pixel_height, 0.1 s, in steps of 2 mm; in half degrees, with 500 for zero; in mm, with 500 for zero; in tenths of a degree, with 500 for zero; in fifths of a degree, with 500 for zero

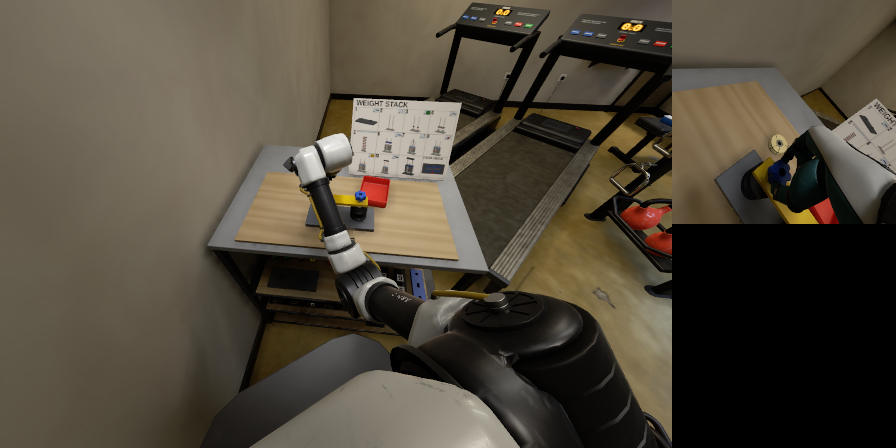R -44 479 547, 0 100 0, -26 0 97, 15, tips 14 26 124, 15 67 125, 6 45 62, -10 42 56, -22 42 51. Base. Head -28 49. Camera 1506, 0 76 64, 100 0 0

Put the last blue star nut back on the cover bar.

R321188515500506500485t502514497i502486497m500500500r499500501l500500500 B500500500
